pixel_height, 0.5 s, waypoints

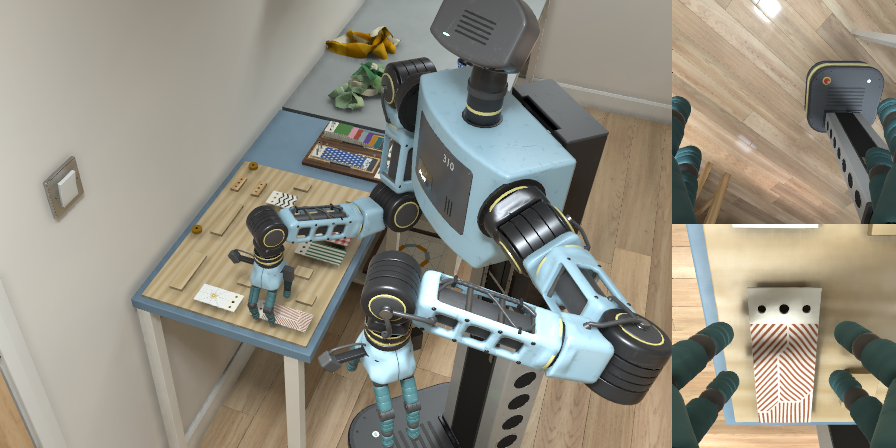R -119 1241 1115, 0 100 0, 35 0 94, 62, tips 18 -39 131, 19 39 131, -19 40 131, -19 -40 131. L 78 892 631, 0 100 0, -35 0 94, 112, tips 19 66 131, 19 -66 131, -19 -66 131, -19 66 131. Base. Camera 1288, 1 67 74, 100 -2 0

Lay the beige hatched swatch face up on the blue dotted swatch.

R271307031500500500492t500502500i500496500m500496500r500504500 L381395396500500500500 B500500500
